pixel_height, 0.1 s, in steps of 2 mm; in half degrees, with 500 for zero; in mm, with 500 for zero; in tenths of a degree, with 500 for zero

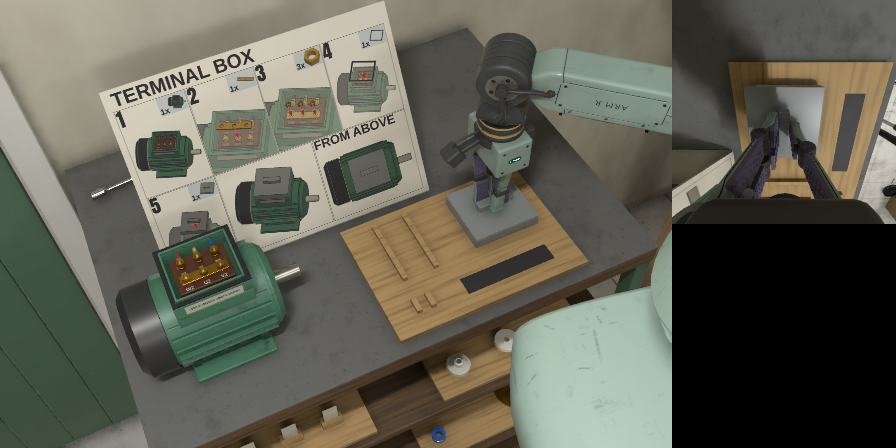R 155 945 783, 0 100 0, 39 0 -92, 13. Base. Camera 1855, -6 78 62, 100 8 0

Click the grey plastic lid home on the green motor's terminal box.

R492194457500500500487 B500500500
